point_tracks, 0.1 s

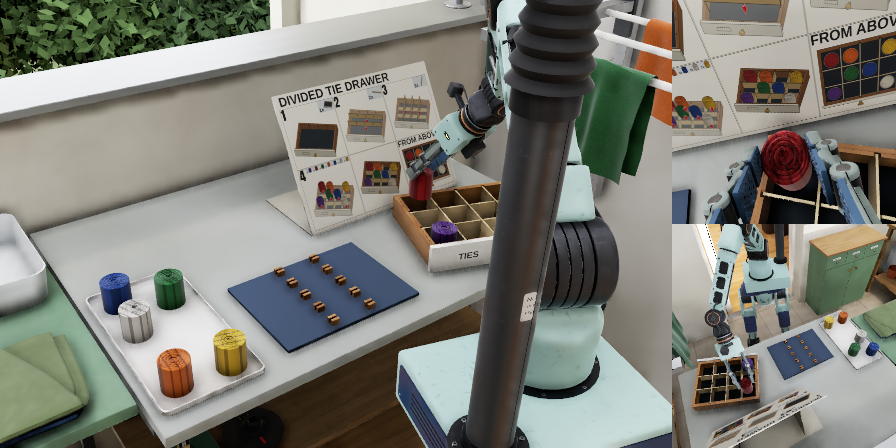R 185 -119 1521, -40 41 82, 78 -31 54, 45. Base. Camera 816, 1 -86 -51
0: (454.3, 137.0, 1.423)
1: (412.2, 170.2, 1.504)
2: (434.7, 161.8, 1.539)
base: (0.000, 0.000, 0.000)

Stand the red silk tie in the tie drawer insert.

0: (454.3, 139.2, 1.425)
1: (412.8, 172.0, 1.507)
2: (434.2, 163.9, 1.540)
